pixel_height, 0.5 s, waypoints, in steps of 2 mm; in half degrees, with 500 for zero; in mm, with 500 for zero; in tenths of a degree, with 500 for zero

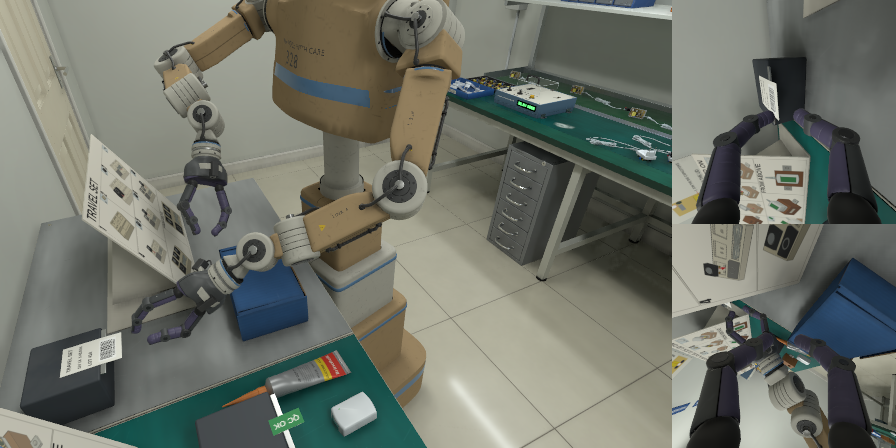R -275 471 683, 4 73 -69, 70 47 53, 24, tips 0 -21 146, 0 20 147. L -336 545 475, -82 43 -38, 40 90 18, 22, tips 0 20 146, 0 -19 146. Base. Camera 1480, -1 56 83, 100 1 0

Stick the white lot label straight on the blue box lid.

R205227504t500500501i500500500 L145331468501499500501t500500500i500500500 B500500500
